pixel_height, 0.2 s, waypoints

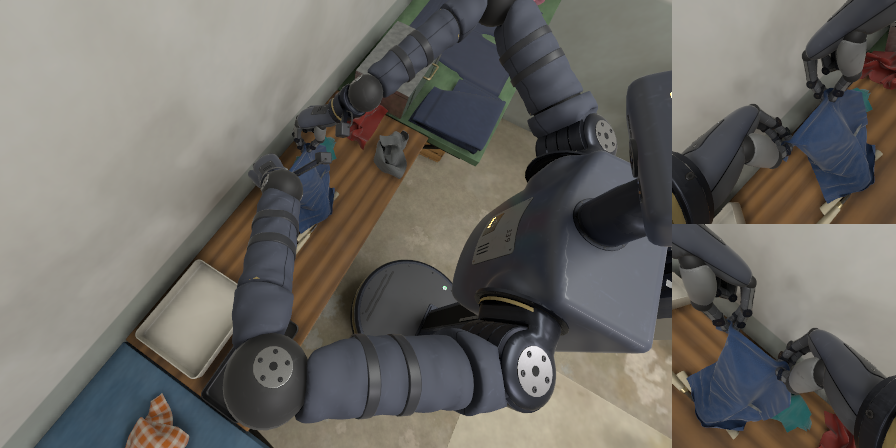R -32 662 486, -11 98 -14, -95 -7 29, 0, tips 16 44 122, 23 56 125, 6 55 124, -10 43 56, -22 42 51. L -93 663 384, 10 98 16, 58 7 -81, 0, tips 17 -45 122, 24 -57 126, 5 -53 124, -10 -43 56, -22 -42 51. Base. Camera 876, 6 92 38, 100 -7 0

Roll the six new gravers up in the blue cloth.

R301146216500500500500t501514494i499491497m499493497r500500500l500500500 L275180215500500501501t501484493i498512496m500508495r500500500l501501501 B500500500
